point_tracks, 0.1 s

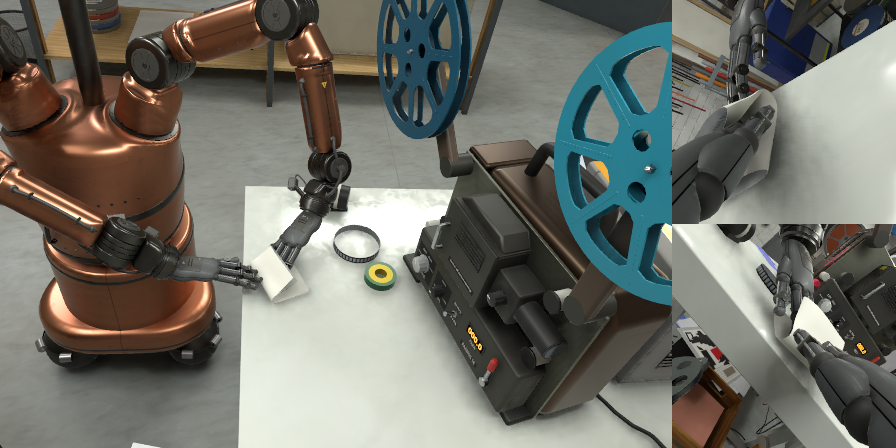R -230 131 1054, 23 70 68, 97 -22 -10, 24, tips 47 87 62, 22 120 81, 4 129 85, -15 122 82. L -88 81 1127, -5 82 57, 52 -46 72, 25, tips 47 -87 63, 22 -120 82, 4 -129 85, -15 -121 82. Camera 1579, 11 -72 -68
0: (192.7, 249.2, 0.973)
1: (207.0, 292.1, 1.056)
2: (228.4, 287.4, 1.052)
3: (0.047, 0.087, 0.062)
4: (0.022, 0.120, 0.081)
5: (0.004, 0.129, 0.085)
6: (-0.015, 0.122, 0.082)
10: (293.5, 214.2, 1.059)
11: (299.4, 256.3, 1.143)
12: (287.1, 267.3, 1.111)
13: (0.047, -0.087, 0.063)
14: (0.022, -0.120, 0.082)
15: (0.004, -0.129, 0.085)
16: (-0.015, -0.121, 0.082)

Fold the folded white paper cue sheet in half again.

0: (198.7, 247.5, 0.976)
1: (212.4, 290.4, 1.060)
2: (233.6, 285.8, 1.056)
5: (0.004, 0.128, 0.087)
6: (-0.015, 0.121, 0.081)
10: (292.8, 216.2, 1.061)
11: (297.4, 258.9, 1.142)
12: (289.2, 266.5, 1.120)
13: (0.048, -0.087, 0.063)
14: (0.023, -0.116, 0.086)
15: (0.005, -0.124, 0.090)
